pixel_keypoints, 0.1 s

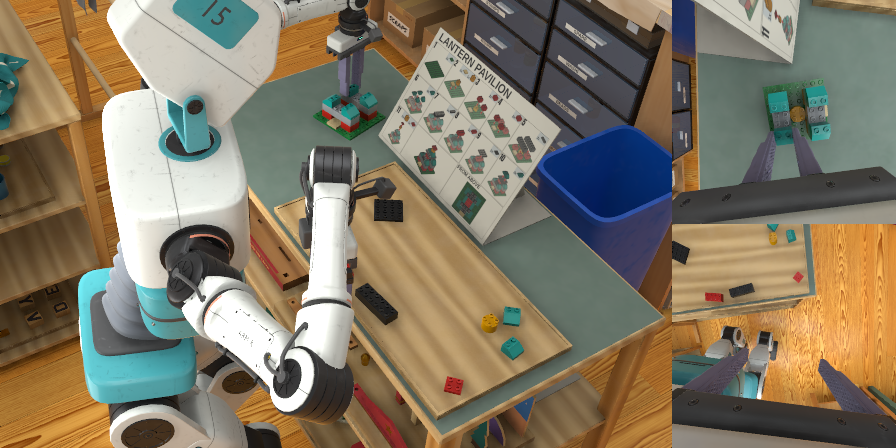R -12 107 1430, -3 71 70, 25 69 -68, 128. L 35 -340 2244, -2 71 71, -70 49 -52, 30. Base. Camera 2146, 3 -71 -70

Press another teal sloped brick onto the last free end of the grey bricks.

R493521500 L515233500504302498522287502 B500500500
